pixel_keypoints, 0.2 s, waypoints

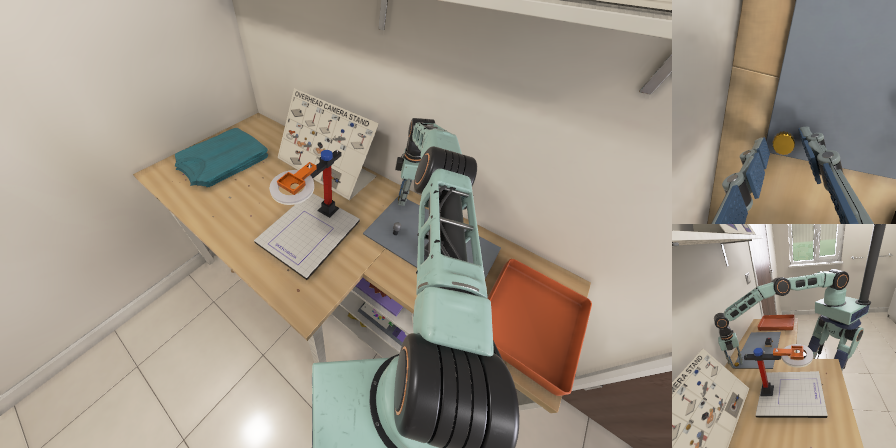R 257 -109 1017, -1 63 78, -20 76 -62, 43. Base. Camera 753, 0 -63 -78

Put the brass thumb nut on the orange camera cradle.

R572420501565453489565460513 B500500500
